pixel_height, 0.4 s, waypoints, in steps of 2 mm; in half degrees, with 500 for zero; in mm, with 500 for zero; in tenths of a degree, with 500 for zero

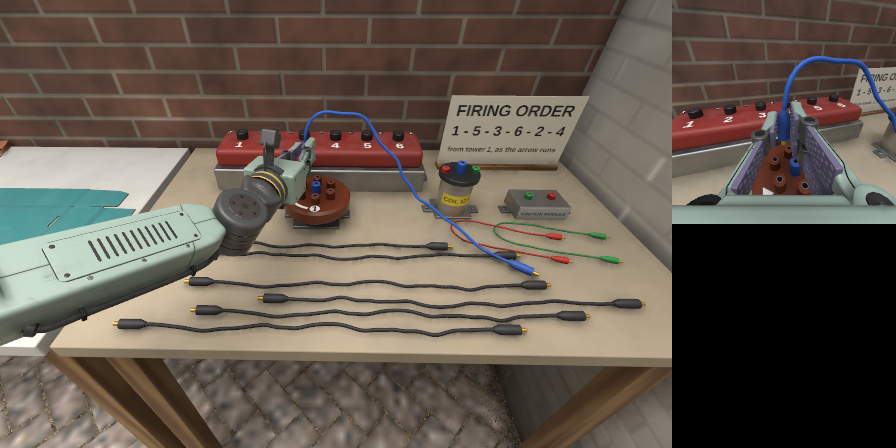R -63 296 567, 28 7 96, 96 1 -28, 14. Base. Camera 1308, 0 64 76, 100 0 0

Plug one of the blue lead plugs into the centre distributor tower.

R312161495500500500486 B500500500
